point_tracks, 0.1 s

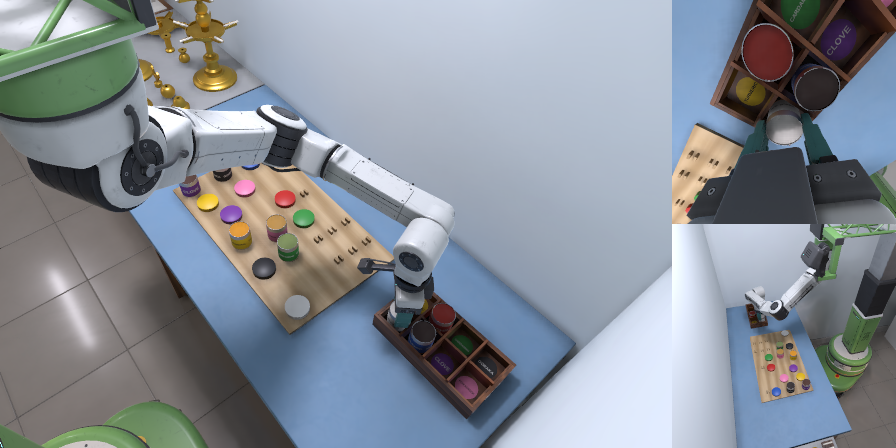R 137 180 961, -3 63 78, -7 78 -63, 48. Base. Camera 935, 3 -63 -78
0: (409.5, 278.6, 0.868)
1: (400.1, 294.8, 0.983)
2: (400.8, 323.9, 0.940)
base: (0.000, 0.000, 0.000)

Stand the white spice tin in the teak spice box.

0: (409.2, 279.3, 0.870)
1: (399.9, 292.1, 0.990)
2: (400.7, 328.1, 0.937)
